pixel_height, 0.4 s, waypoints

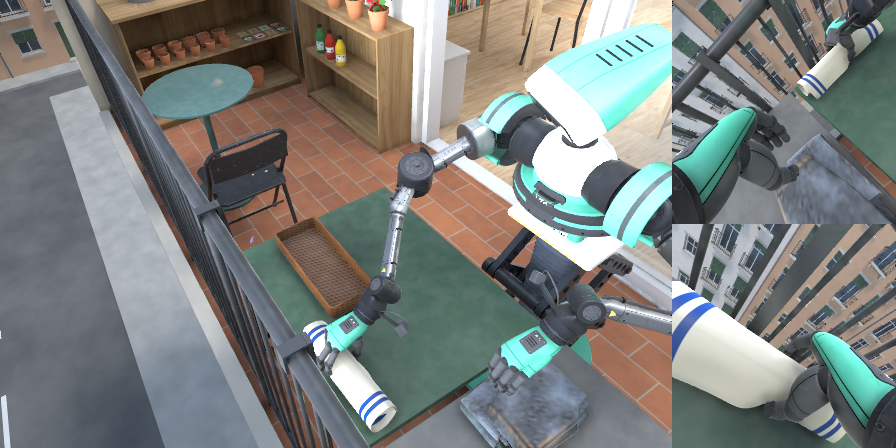R -75 1059 645, -21 97 -13, -83 -25 -51, 63, tips 15 4 124, 23 82 125, 6 83 125, -10 43 58, -21 40 53. L 279 929 528, -8 100 -3, 93 9 35, 35, tips 15 -22 125, 21 -71 125, 4 -72 126, -12 -72 122, -27 -74 109. Base. Camera 1093, -5 68 74, 100 8 0

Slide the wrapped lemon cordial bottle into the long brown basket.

R338354073500500498485t503544491i499479496m499480495r500499499l500502498 L506373164500500500501t500500500m500500500l499501500
